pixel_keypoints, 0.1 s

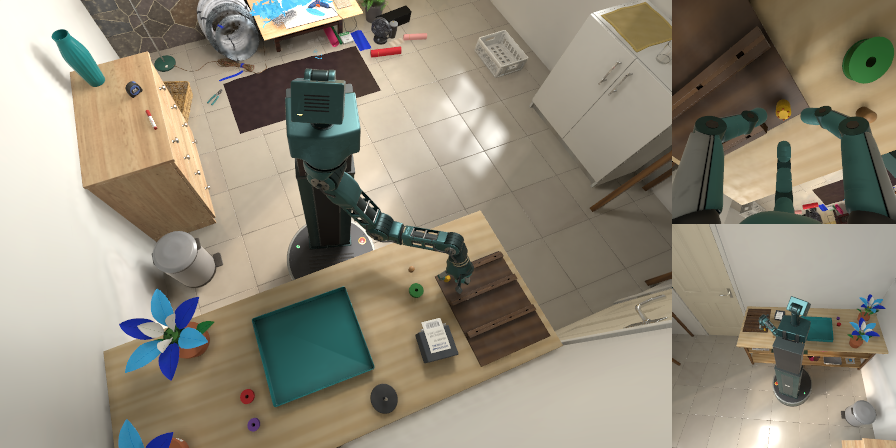R 459 204 1436, 0 40 92, -76 -60 26, 47, tips 0 -32 152, 27 16 152, -27 16 152. Base. Camera 1478, -1 -40 -92

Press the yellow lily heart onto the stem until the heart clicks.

R622561500621584499605565501t500500500i500500500m500500500 B500500500
